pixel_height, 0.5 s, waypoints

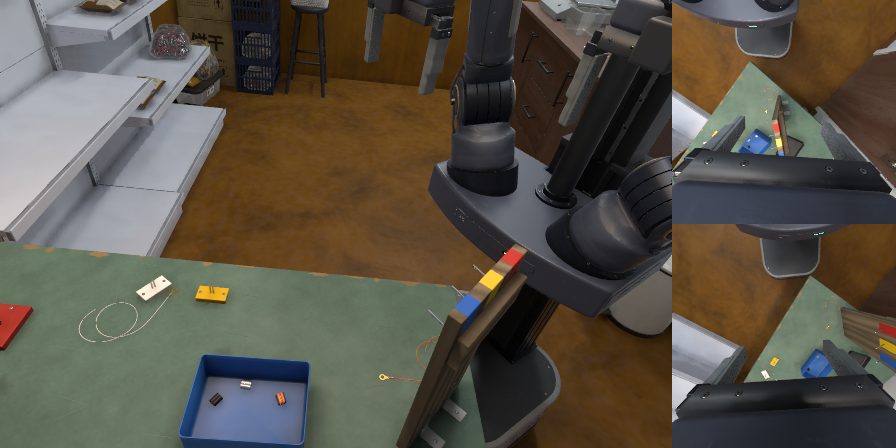R 105 225 602, 0 100 0, 55 0 -83, 110. L 301 194 380, 0 100 0, 55 0 -83, 110. Base. Camera 634, 5 65 76, 100 -8 0

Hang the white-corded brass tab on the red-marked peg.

R397067409500500500500 L623137440500500500500 B515381667
